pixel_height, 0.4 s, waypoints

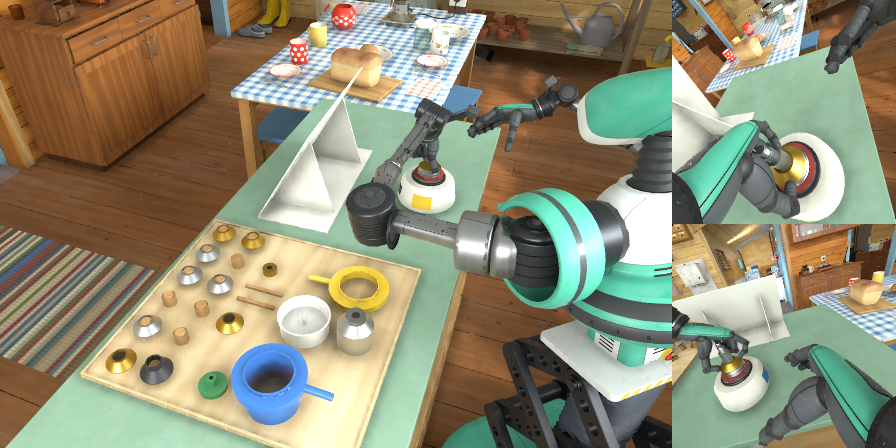R 412 719 1254, -57 65 -50, -68 -4 73, 96, tips 15 -12 123, 21 106 124, 4 106 125, -13 107 122, -28 104 102. L 241 756 1175, 16 99 -6, 19 -9 -98, 33, tips 15 -14 110, 16 -77 108, 6 -46 62, -10 -43 56, -22 -42 51. Base. Camera 858, 0 63 78, 100 0 0

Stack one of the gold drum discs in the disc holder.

R489138140501500499500t500500500 L428168095500500500485t499493499i501507498m500501502r500500500l501501500 B500500500
